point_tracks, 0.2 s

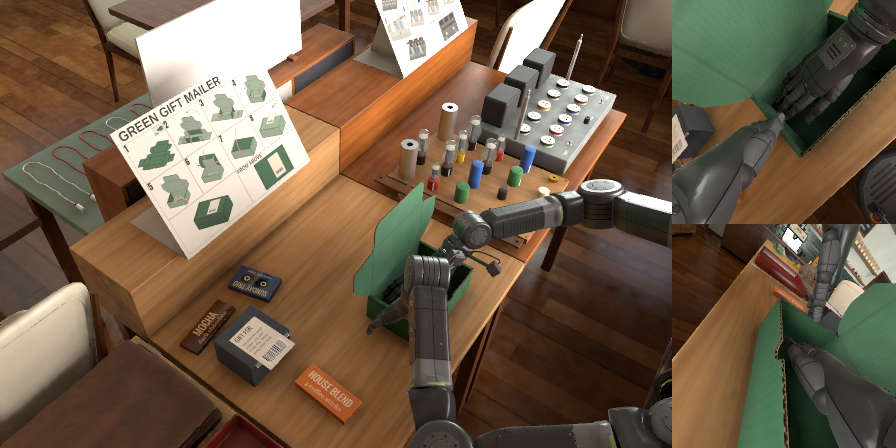R 205 198 1352, -10 75 65, -84 29 -47, 29, tips 56 104 74, 27 144 97, 6 152 102, -17 145 98, -40 122 85. L 167 241 1184, 31 87 39, 62 13 -77, 29, tips 55 -104 74, 26 -141 100, 4 -153 102, -18 -145 97, -40 -123 85. Base. Camera 1858, 0 -71 -70
0: (432.6, 271.4, 1.273)
1: (429.5, 302.9, 1.363)
2: (413.6, 310.3, 1.340)
3: (0.056, 0.104, 0.074)
4: (0.027, 0.144, 0.097)
5: (0.006, 0.152, 0.102)
6: (-0.017, 0.145, 0.098)
7: (-0.040, 0.122, 0.085)
10: (400.6, 291.5, 1.138)
11: (424.4, 342.6, 1.165)
12: (407.2, 335.9, 1.203)
13: (0.055, -0.104, 0.074)
14: (0.026, -0.141, 0.100)
15: (0.004, -0.153, 0.102)
16: (-0.018, -0.145, 0.097)
17: (-0.040, -0.123, 0.085)
base: (0.000, 0.000, 0.000)

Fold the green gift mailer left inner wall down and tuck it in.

0: (431.2, 273.0, 1.267)
1: (429.2, 303.8, 1.359)
2: (412.3, 312.4, 1.334)
5: (0.010, 0.160, 0.094)
7: (-0.040, 0.123, 0.084)
10: (403.0, 290.0, 1.141)
11: (426.0, 341.6, 1.167)
12: (409.3, 334.2, 1.207)
14: (0.042, -0.144, 0.094)
15: (0.005, -0.153, 0.102)
base: (0.007, -0.001, 0.000)
